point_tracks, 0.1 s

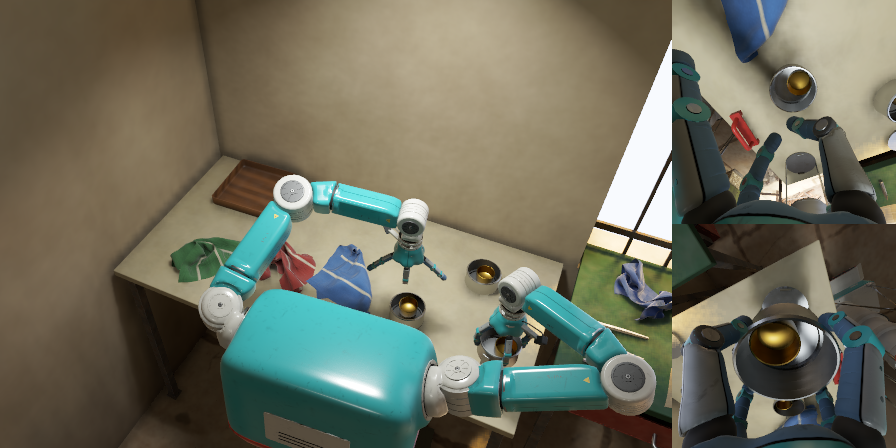R 400 287 1518, 0 71 71, -100 -5 6, 92, tips 0 -49 123, 53 0 123, 0 56 124, -53 0 123. L 184 135 1646, 0 70 71, 18 -70 69, 13, tips 0 13 123, 96 0 109, 0 -13 123, -96 0 109. Base. Camera 1460, 0 -71 -71
0: (510.2, 311.8, 1.433)
1: (524.1, 343.4, 1.515)
2: (477.2, 340.5, 1.521)
3: (0.000, -0.049, 0.123)
4: (0.053, 0.000, 0.123)
5: (0.000, 0.056, 0.124)
6: (-0.053, 0.000, 0.123)
10: (408.9, 243.4, 1.561)
11: (405.8, 269.9, 1.657)
12: (404.6, 279.3, 1.635)
13: (0.000, 0.013, 0.123)
14: (0.096, 0.000, 0.109)
15: (0.000, -0.013, 0.123)
16: (-0.096, 0.000, 0.109)
base: (0.000, 0.000, 0.000)

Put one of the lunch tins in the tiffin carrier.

0: (509.6, 313.3, 1.436)
1: (520.4, 344.5, 1.518)
2: (479.8, 342.0, 1.523)
3: (0.000, -0.027, 0.119)
4: (0.017, -0.002, 0.116)
5: (0.000, 0.020, 0.119)
6: (-0.017, -0.002, 0.116)
10: (408.8, 243.4, 1.561)
11: (405.8, 269.9, 1.657)
12: (404.6, 279.3, 1.635)
13: (0.000, 0.012, 0.123)
16: (-0.096, 0.000, 0.108)
